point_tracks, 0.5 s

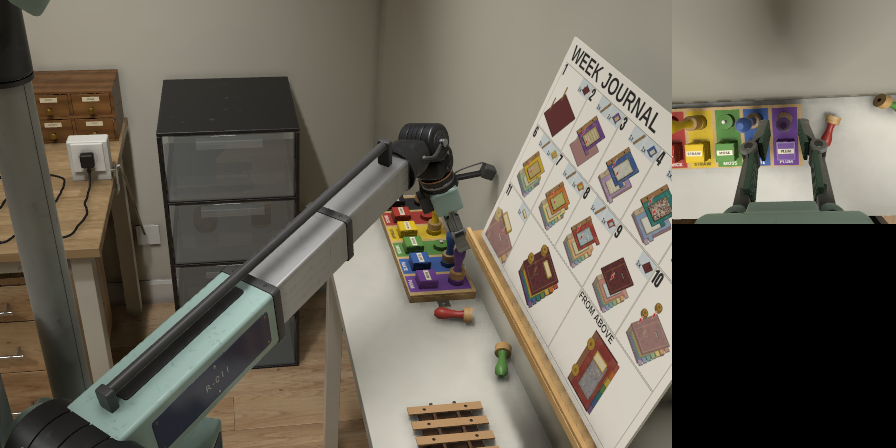R 240 26 1496, 37 75 54, 13 54 -83, 36. Base. Camera 1788, 3 -85 -53
0: (440.3, 188.2, 1.430)
1: (454.6, 228.5, 1.519)
2: (462.2, 244.2, 1.472)
base: (0.000, 0.000, 0.000)

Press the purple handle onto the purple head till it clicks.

0: (458.4, 184.9, 1.432)
1: (458.4, 234.7, 1.506)
2: (461.3, 240.6, 1.489)
